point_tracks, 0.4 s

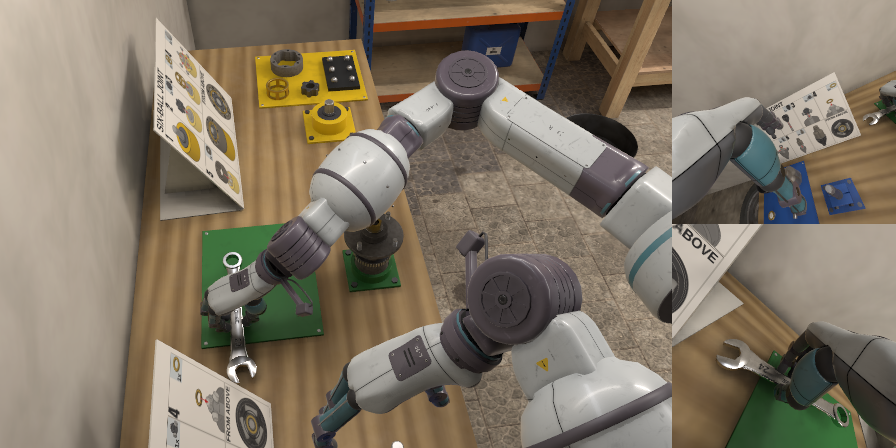R -195 188 1207, -10 54 83, -98 8 -17, 19, tips 21 37 153, 30 77 154, 5 77 154. L 56 222 732, -1 65 76, 96 -22 20, 119, tips 21 14 152, 30 -130 154, 6 -130 154. Base. Camera 1876, 1 -66 -76
0: (232.2, 292.0, 1.107)
1: (244.9, 318.9, 1.210)
2: (224.4, 321.0, 1.204)
3: (0.021, 0.037, 0.153)
4: (0.030, 0.077, 0.154)
5: (0.005, 0.077, 0.154)
10: (390.2, 362.3, 0.641)
11: (437.2, 395.5, 0.746)
12: (326.2, 428.6, 0.718)
13: (0.021, 0.014, 0.152)
14: (0.030, -0.130, 0.154)
15: (0.006, -0.130, 0.154)
base: (0.000, 0.000, 0.000)

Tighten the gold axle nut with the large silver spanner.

0: (249.2, 252.4, 1.097)
1: (256.9, 284.5, 1.198)
2: (244.3, 286.4, 1.193)
3: (0.024, 0.065, 0.143)
4: (0.029, 0.058, 0.147)
5: (0.006, 0.068, 0.150)
10: (391.0, 362.1, 0.641)
11: (437.8, 395.4, 0.745)
12: (326.9, 428.5, 0.718)
